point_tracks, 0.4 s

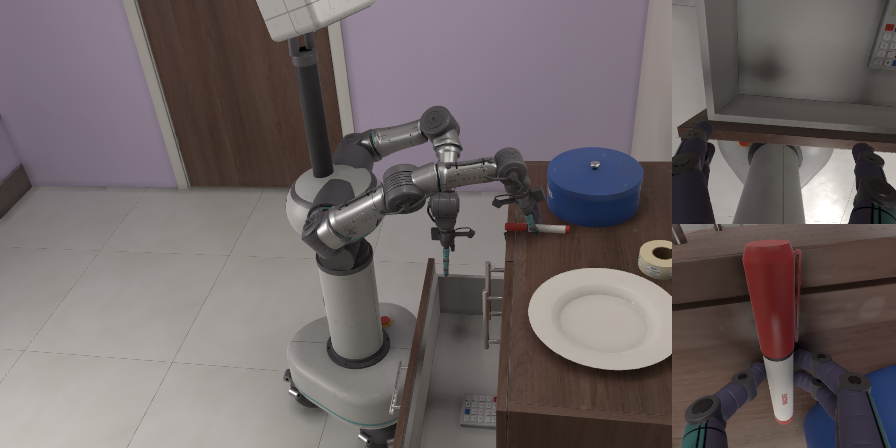R 436 4 1604, 46 71 53, 20 -67 72, 15, tips 0 -16 96, 8 11 97, -8 10 97. L 287 93 1887, 13 81 57, -22 59 -78, 83, tips 0 50 96, 8 -49 97, -8 -49 97. Camera 1485, -13 -81 -57
0: (517.3, 184.1, 1.540)
1: (535.3, 230.3, 1.591)
2: (535.4, 219.5, 1.616)
3: (0.000, -0.016, 0.096)
4: (0.008, 0.011, 0.097)
5: (-0.008, 0.010, 0.097)
10: (445.1, 221.2, 1.818)
11: (445.1, 272.0, 1.847)
12: (449.0, 246.8, 1.927)
13: (0.000, 0.050, 0.096)
14: (0.008, -0.049, 0.097)
15: (-0.008, -0.049, 0.097)

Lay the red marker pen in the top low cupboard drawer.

0: (517.5, 179.4, 1.534)
1: (535.3, 223.4, 1.592)
2: (535.3, 217.2, 1.606)
3: (0.000, -0.005, 0.092)
4: (0.008, 0.002, 0.094)
5: (-0.008, 0.001, 0.094)
10: (445.3, 221.2, 1.818)
11: (445.2, 271.9, 1.847)
12: (449.2, 246.7, 1.927)
